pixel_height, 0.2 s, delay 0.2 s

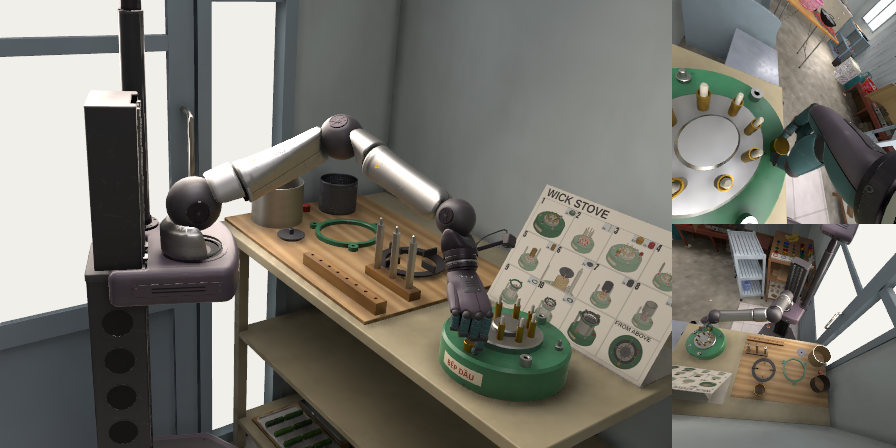R 298 692 1178, 1 100 1, 20 1 -98, 13, tips 18 26 124, 15 64 125, 6 45 63, -10 41 56, -22 42 51. Base. Camera 776, 2 37 93, 100 -6 0

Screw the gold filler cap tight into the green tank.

R470342085499542501487t500526491i504476491m500500500r500502499l501499500 B500500500
